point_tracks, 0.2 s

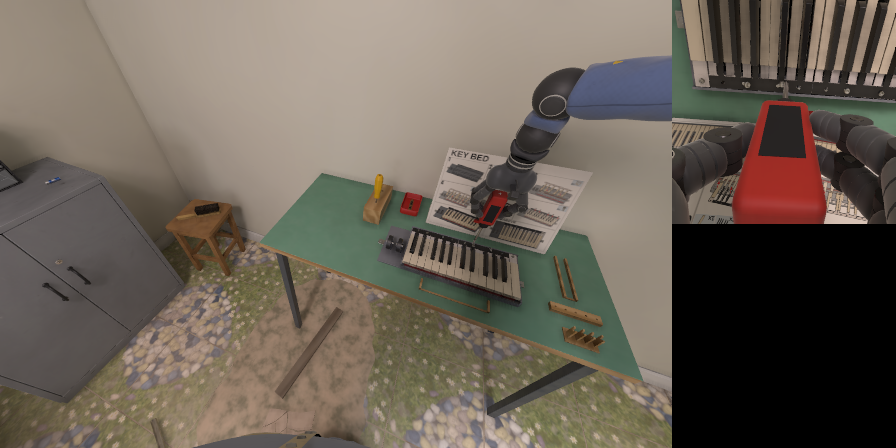R 477 -39 770, 9 61 79, -91 -26 31, 36, tips 0 -30 176, 15 28 177, -15 28 177. Base. Camera 704, -1 -73 -69
0: (507.4, 181.3, 0.676)
1: (499.9, 212.5, 0.762)
2: (480.0, 208.1, 0.779)
3: (0.000, -0.030, 0.176)
4: (0.015, 0.028, 0.177)
5: (-0.015, 0.028, 0.177)
base: (0.000, 0.000, 0.000)

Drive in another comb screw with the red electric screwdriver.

0: (504.3, 183.9, 0.684)
1: (494.8, 214.0, 0.771)
2: (480.2, 210.7, 0.784)
3: (0.000, -0.003, 0.166)
4: (0.015, 0.006, 0.170)
5: (-0.015, 0.006, 0.170)
